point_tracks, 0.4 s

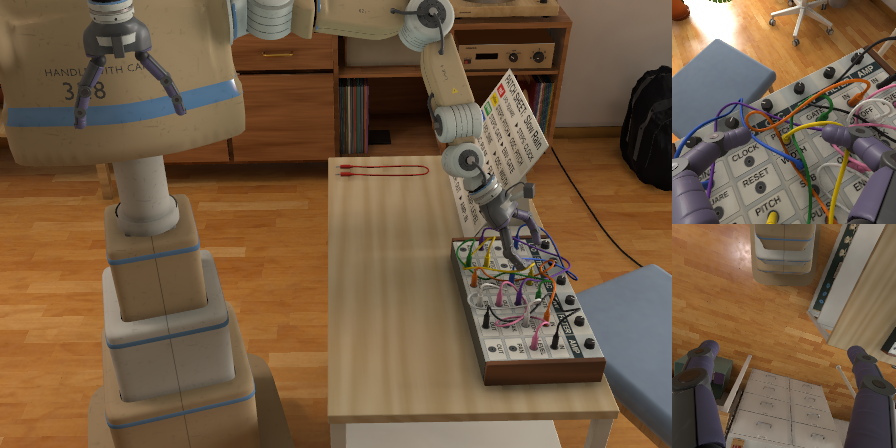R -309 -167 1124, 1 82 57, 96 -17 23, 126, tips 0 -74 146, 0 74 147. L 384 60 1443, 62 76 18, -43 52 -74, 64, tips 0 43 130, 0 -38 132. Base. Camera 1732, -2 -82 -57
0: (115.4, 35.1, 1.056)
1: (79.5, 118.8, 1.107)
2: (178.6, 105.6, 1.140)
3: (0.000, -0.074, 0.146)
4: (0.000, 0.074, 0.147)
10: (497.5, 206.3, 1.422)
11: (528.7, 266.1, 1.412)
12: (538.7, 242.2, 1.474)
13: (0.000, 0.043, 0.130)
14: (0.000, -0.038, 0.132)
base: (0.000, 0.000, 0.000)

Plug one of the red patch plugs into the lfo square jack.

0: (115.4, 35.1, 1.056)
1: (79.5, 118.9, 1.107)
2: (178.6, 105.6, 1.140)
10: (471.6, 174.9, 1.422)
11: (492.6, 236.5, 1.431)
12: (499.6, 218.3, 1.488)
13: (0.000, 0.034, 0.131)
14: (0.000, -0.033, 0.132)
